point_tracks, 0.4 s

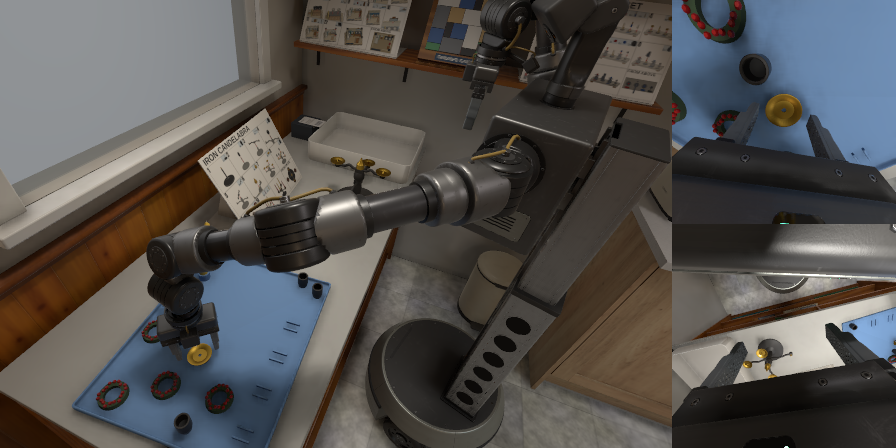R 328 -264 827, -8 76 64, -38 57 -73, 110. L -311 280 766, -7 76 64, 93 -19 33, 67. Base. Camera 766, 8 -76 -64
0: (488.2, 61.5, 0.749)
1: (472.4, 105.6, 0.874)
2: (467.3, 123.9, 0.779)
10: (185.3, 315.9, 0.689)
11: (216.8, 341.5, 0.780)
12: (175.6, 353.5, 0.751)
base: (0.000, 0.000, 0.000)

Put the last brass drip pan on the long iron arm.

0: (488.3, 61.5, 0.750)
1: (472.5, 105.6, 0.874)
2: (467.4, 123.8, 0.779)
10: (187.1, 320.3, 0.699)
11: (217.8, 345.0, 0.790)
12: (177.2, 357.0, 0.761)
